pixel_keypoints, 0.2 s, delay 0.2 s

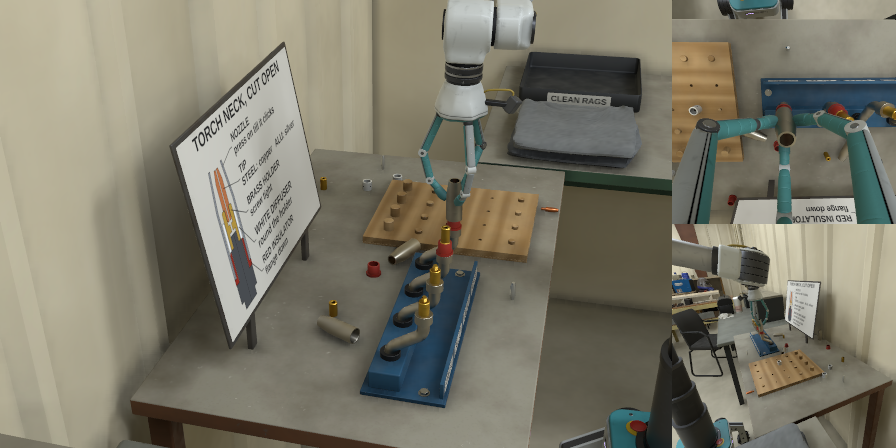R 201 -49 1502, 0 88 47, -72 33 -61, 20, tips 0 -15 198, 15 10 199, -14 9 199. Base. Camera 869, -2 -88 -48

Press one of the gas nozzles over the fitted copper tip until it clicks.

R622369505629457511603476499t500535485i453472472m548473471 B500500500
